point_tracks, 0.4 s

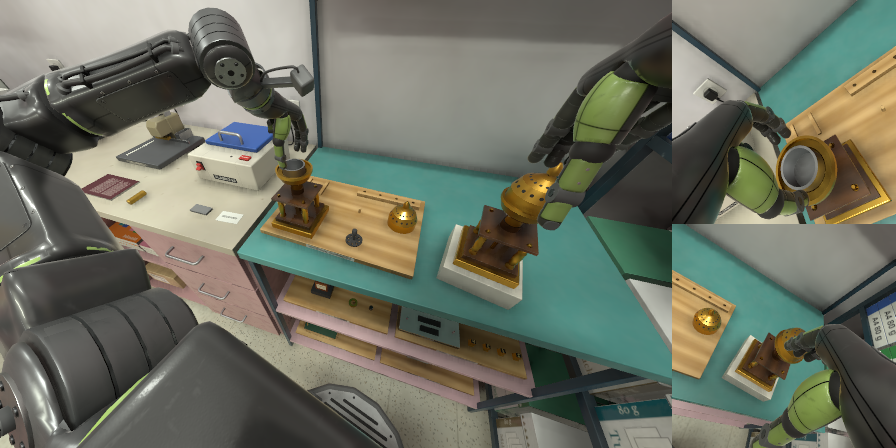R 211 -44 223, 0 69 72, 50 -62 60, 96, tips 15 -12 123, 21 106 124, 4 106 125, -13 107 122, -28 104 102. L -97 -154 492, -1 68 73, -35 68 -65, 62, tips 15 -8 124, 24 -84 125, 7 -85 126, -10 -41 60, -22 -41 54. Camera 1326, 0 -69 -72
0: (680.7, 14.6, 0.137)
1: (551.6, 213.8, 0.188)
2: (543.5, 153.5, 0.258)
3: (0.015, -0.012, 0.123)
4: (0.021, 0.106, 0.124)
5: (0.004, 0.106, 0.125)
6: (-0.013, 0.107, 0.122)
7: (-0.028, 0.104, 0.102)
10: (282.5, 92.5, 0.405)
11: (281.8, 162.4, 0.466)
12: (299.4, 144.6, 0.519)
13: (0.015, -0.008, 0.124)
14: (0.024, -0.084, 0.125)
15: (0.007, -0.085, 0.126)
16: (-0.010, -0.041, 0.060)
17: (-0.022, -0.041, 0.054)

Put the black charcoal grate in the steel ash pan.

0: (680.6, 14.6, 0.137)
1: (551.2, 213.7, 0.188)
2: (543.3, 153.4, 0.258)
10: (281.7, 88.7, 0.401)
11: (281.2, 159.7, 0.462)
12: (298.9, 142.1, 0.515)
13: (0.015, -0.009, 0.124)
14: (0.024, -0.085, 0.125)
15: (0.007, -0.086, 0.126)
16: (-0.010, -0.041, 0.066)
17: (-0.022, -0.039, 0.059)
